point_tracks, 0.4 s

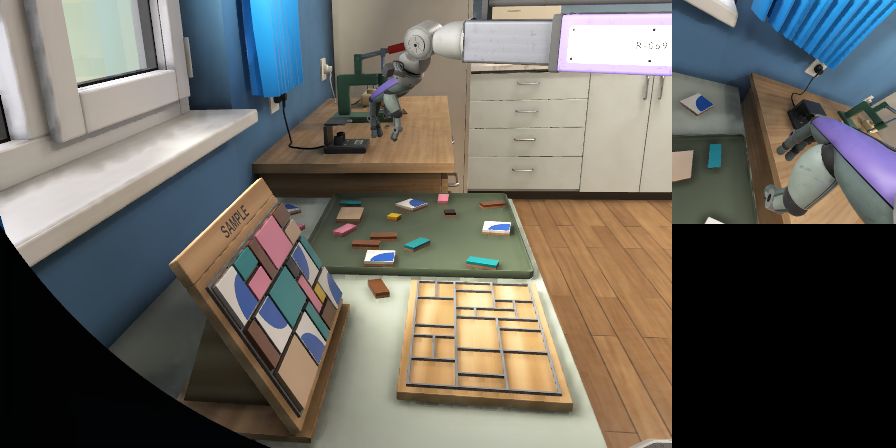R 110 -205 1356, 4 94 33, -60 -24 77, 43, tips 15 17 122, 24 74 123, 6 75 123, -9 31 78, -19 32 71. Base. Camera 1205, -4 -94 -33
0: (382.9, 77.5, 1.316)
1: (393.1, 133.7, 1.332)
2: (374.8, 130.2, 1.380)
3: (0.015, 0.017, 0.122)
4: (0.024, 0.074, 0.123)
5: (0.006, 0.075, 0.123)
6: (-0.009, 0.031, 0.078)
7: (-0.019, 0.032, 0.071)
base: (0.000, 0.000, 0.000)

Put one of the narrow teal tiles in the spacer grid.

0: (360.4, 110.0, 1.315)
1: (363.4, 165.5, 1.336)
2: (360.8, 161.6, 1.373)
3: (0.015, 0.028, 0.120)
4: (0.023, 0.066, 0.122)
5: (0.006, 0.066, 0.121)
6: (-0.009, 0.031, 0.076)
7: (-0.018, 0.032, 0.069)
